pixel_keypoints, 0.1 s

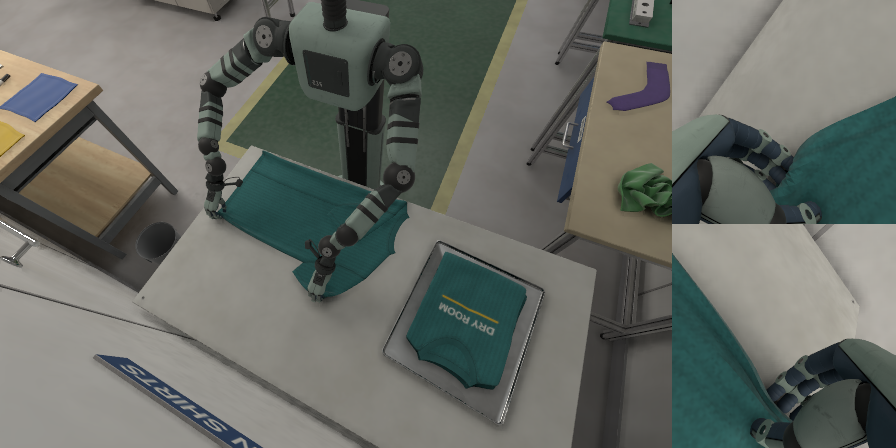R -451 -42 1240, 7 47 88, -44 80 -40, 16, tips 13 25 104, 18 54 105, 3 54 105, -10 53 102. L -61 225 1069, 7 47 88, 44 -81 39, 25, tips 12 -20 104, 18 -58 105, 3 -57 105, -10 -56 103. Base. Camera 1859, -8 -46 -89

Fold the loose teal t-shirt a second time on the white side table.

R374457503388478500384486504t500503500i500496500m500496500r500495500 L477579504484589502479603506t500497500i500505500m500504500r500506500
